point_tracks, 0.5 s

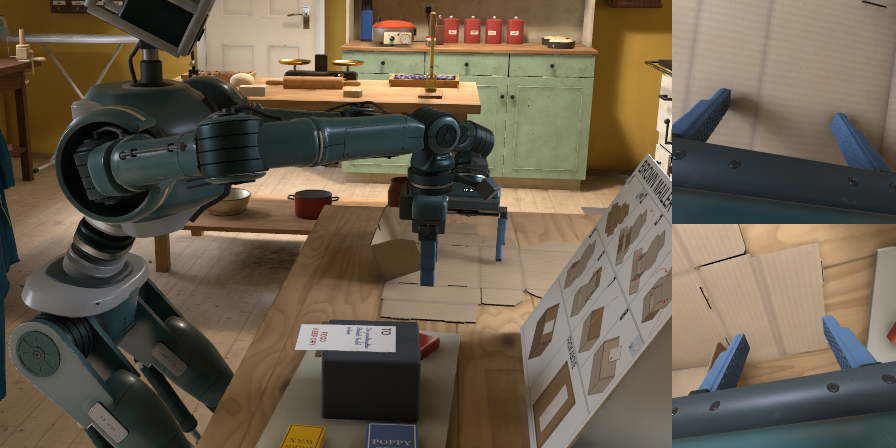R 140 63 1359, 1 94 35, -15 35 -93, 80. L 227 49 1598, -11 97 -24, -98 -6 20, 109. Base. Camera 500, 1 -96 -27
0: (430.2, 189.0, 1.317)
1: (429.9, 252.1, 1.405)
2: (426.2, 278.4, 1.312)
10: (468.3, 185.7, 1.627)
11: (426.9, 248.2, 1.611)
12: (500.5, 253.1, 1.586)
base: (0.000, 0.000, 0.000)

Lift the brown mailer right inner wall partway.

0: (430.9, 205.9, 1.310)
1: (429.2, 268.8, 1.398)
2: (427.4, 295.9, 1.305)
10: (467.0, 193.1, 1.628)
11: (425.3, 255.7, 1.615)
12: (499.1, 260.8, 1.588)
